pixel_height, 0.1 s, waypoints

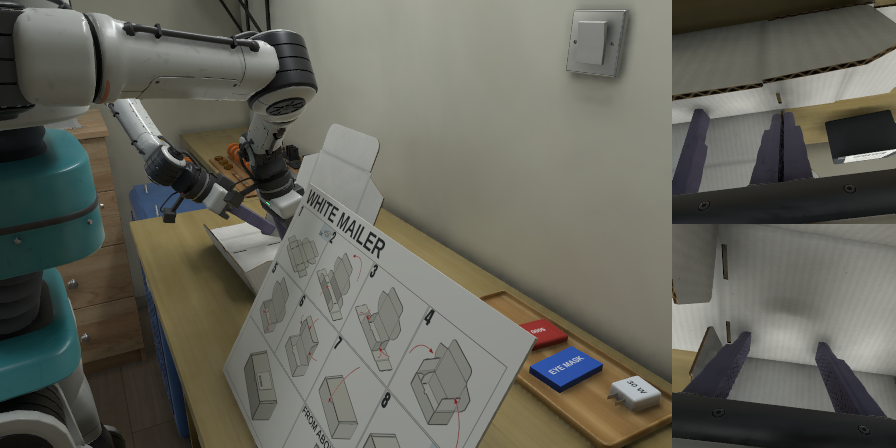R -77 476 958, 23 96 12, -46 0 89, 79. L -161 450 1087, 67 66 35, -47 0 88, 2. Base. Camera 494, -1 38 93, 100 3 0

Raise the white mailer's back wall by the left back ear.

R303267008500500501501 L262237021500501498498 B500500500
